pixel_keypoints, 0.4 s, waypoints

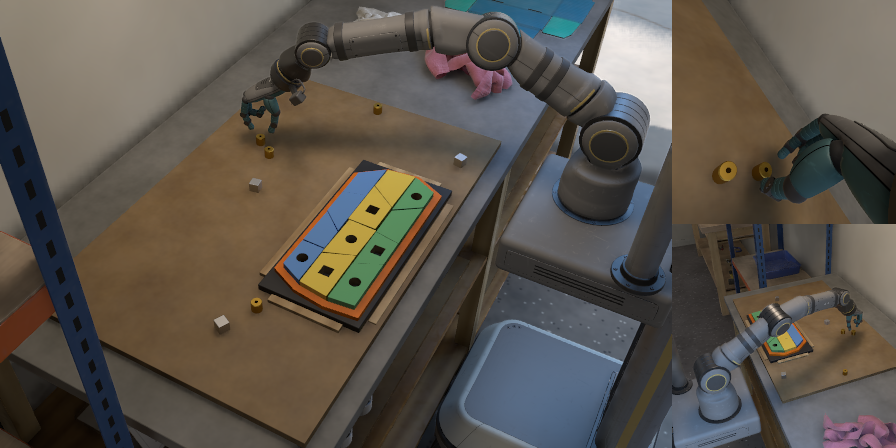R -147 -192 1508, -1 72 69, -97 -17 17, 17, tips 13 19 105, 13 60 105, 6 37 63. Base. Camera 1798, 1 -72 -69

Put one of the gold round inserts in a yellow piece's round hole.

R421289510t500500500i500500500m500500499 B500500500
